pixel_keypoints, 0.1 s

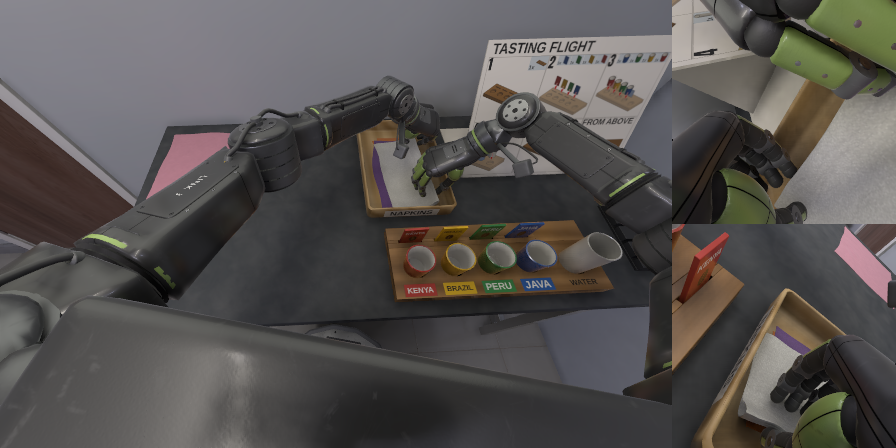R 231 -82 623, 0 49 87, -100 3 -2, 20, tips 15 29 125, 21 64 125, 4 64 125, -13 64 122, -27 67 109. L 215 -231 707, -2 5 100, -100 4 -2, 20, tips 15 -29 124, 21 -64 125, 4 -65 125, -13 -65 122, -27 -67 109. Base. Head 10 60. Camera 538, 0 -50 -87

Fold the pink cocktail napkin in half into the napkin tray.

R612394496600447497587448497t500500500i500500500m500501500r500500500l500501500 L593344497569373497583373497t500500500i500500500m500500500r500499501l500500500 B500500500 E500500
